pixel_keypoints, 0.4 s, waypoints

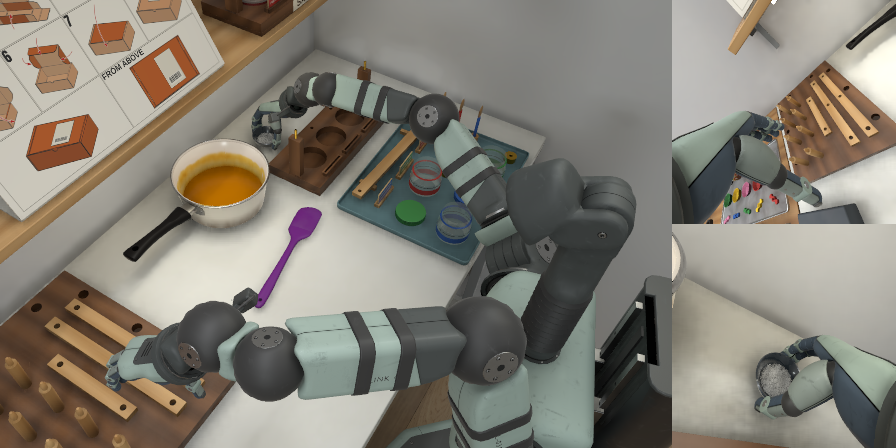R -161 -201 1432, -22 75 62, -63 -60 50, 56, tips 13 5 104, 20 75 105, 5 72 105, -9 34 55. L -218 196 774, -3 66 75, 96 23 -16, 81, tips 13 10 103, 18 -89 104, 3 -89 105, -11 -90 102. Base. Camera 971, 3 -65 -76

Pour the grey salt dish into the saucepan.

R438301500437379503423360497t501518499i500492500m500492499r500500498 L307657499363749500290717499 B500500500
